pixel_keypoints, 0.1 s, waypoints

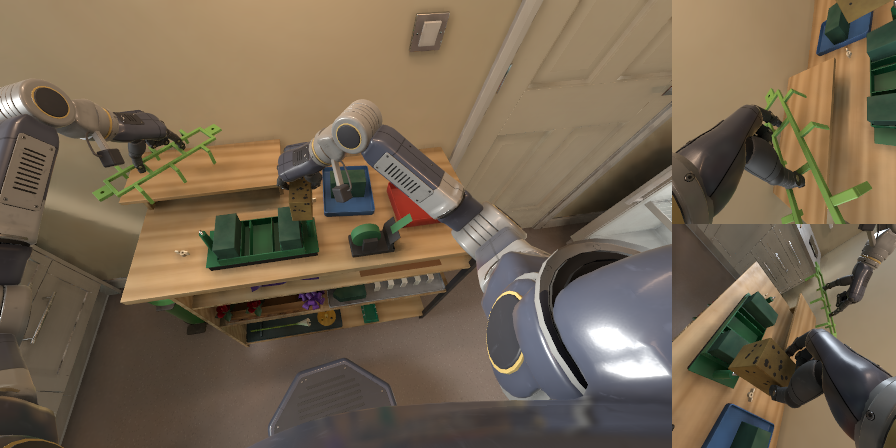R -84 -89 630, -3 24 97, -100 4 -4, 29, tips 15 17 124, 15 77 125, 6 45 62, -10 42 56, -22 42 51. L -408 -158 628, -24 36 90, -65 63 -42, 60, tips 16 3 125, 15 -98 125, 7 -45 63, -10 -43 56, -22 -42 51. Base. Head -16 56. Camera 693, 0 -56 -83

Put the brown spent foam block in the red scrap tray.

R502393533509429525495429529t501513498i501487498m500500500r500500500l501499500 L305344499313409504338387494t499481502i501519502m500501500r500500500l501501500 B500500500 E503499
